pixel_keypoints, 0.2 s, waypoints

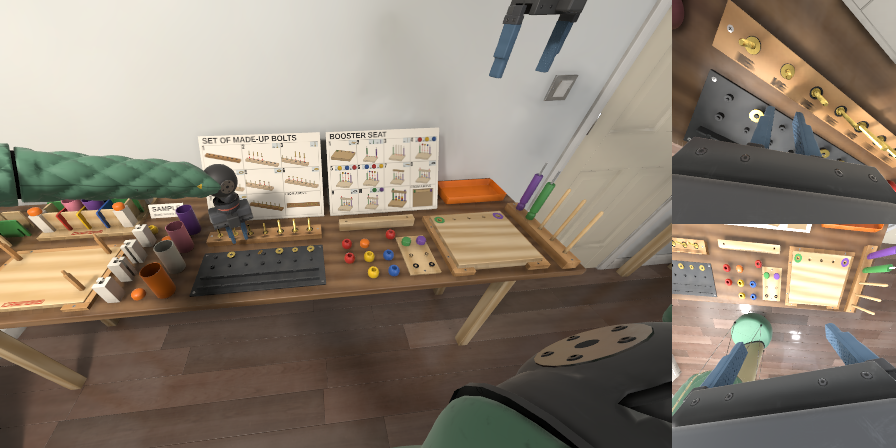R 333 -281 458, 0 75 66, 92 -26 30, 110. L -307 42 816, 0 75 66, 88 -31 35, 27. Base. Camera 617, 0 -75 -66

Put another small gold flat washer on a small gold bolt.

R721134504657270503707261503 L403477486417515494406528480 B500500500
